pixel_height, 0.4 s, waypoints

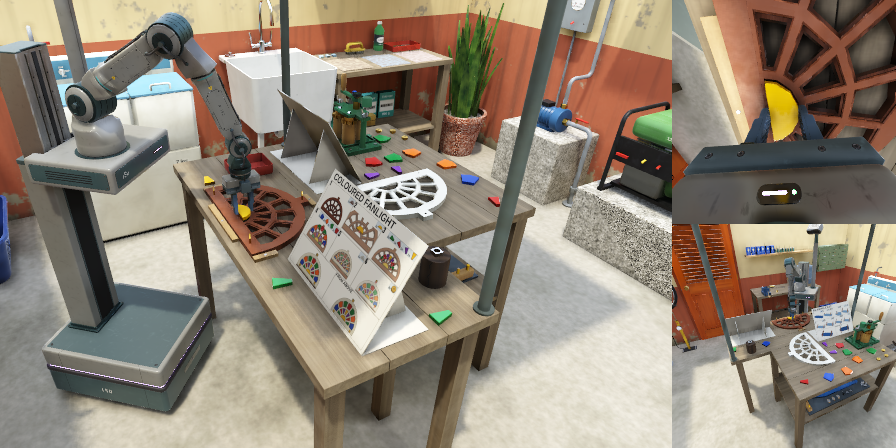R -281 832 1420, 0 100 -2, 87 1 50, 40. Base. Camera 870, 1 53 85, 100 -3 0

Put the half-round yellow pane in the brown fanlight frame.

R243209030500500500489 B500500500
